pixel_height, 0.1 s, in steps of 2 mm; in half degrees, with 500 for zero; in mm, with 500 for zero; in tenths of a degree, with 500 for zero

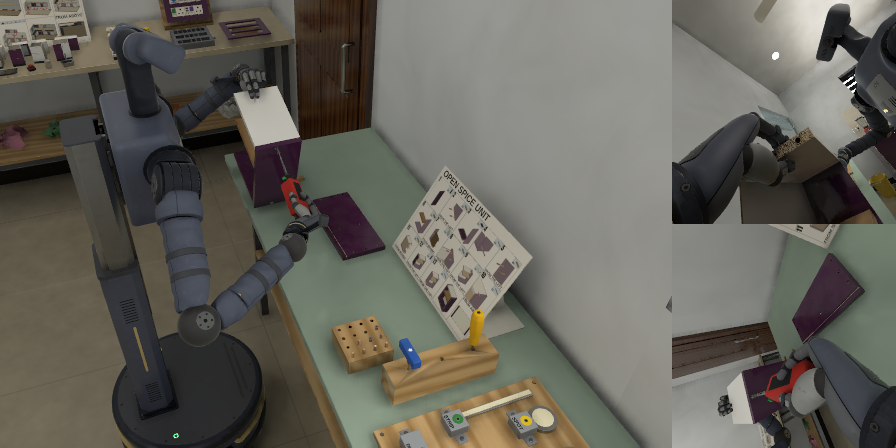R -91 999 1373, -31 -33 89, 58 68 46, 23, tips 1 25 122, 18 51 121, 1 75 126, -13 77 122, -32 64 109. L -247 878 1717, 32 38 -87, -13 93 35, 9, tips 15 -32 124, 23 -56 125, 6 -56 124, -10 -43 56, -22 -42 51. Base. Camera 2086, 0 63 78, 100 -1 0

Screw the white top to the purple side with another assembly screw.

R297190546502499503484t520550474i502486493m503476493r501491499l505496499 L254098602500501500491t507452470i496525487m498523486r500500500l500500500 B500500500
